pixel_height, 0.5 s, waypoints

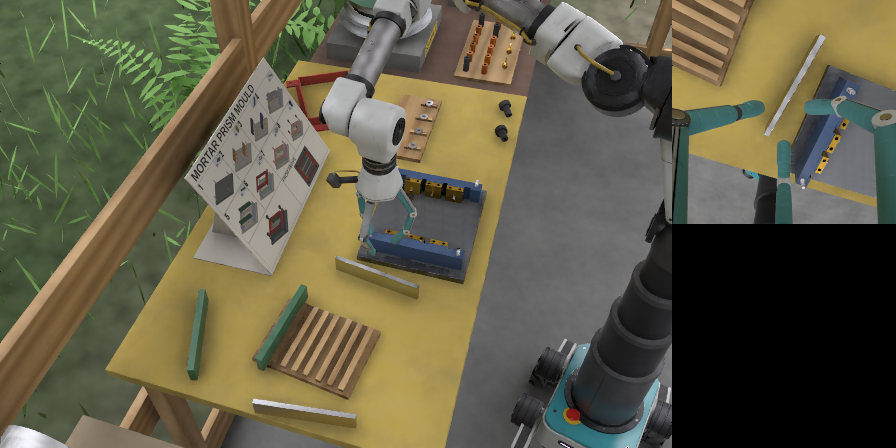R 40 1007 859, 0 100 0, 48 0 88, 46, tips 0 -30 199, 26 15 200, -25 14 200. Base. Camera 1166, -3 74 67, 100 4 0

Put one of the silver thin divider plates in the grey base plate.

R377234158500500500501t500500500i500500500m500500500 B500500500
